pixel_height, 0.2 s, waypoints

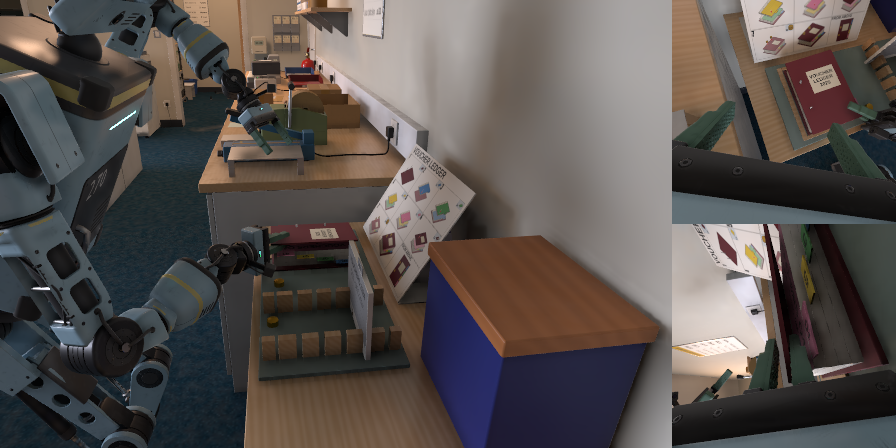R -129 515 1044, 62 8 78, 2 99 -11, 14. L -163 326 1274, 60 76 -25, -38 0 -92, 110. Base. Camera 591, 0 41 91, 100 -1 0

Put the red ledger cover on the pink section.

R283239075500500500505 L277144265 B500500500
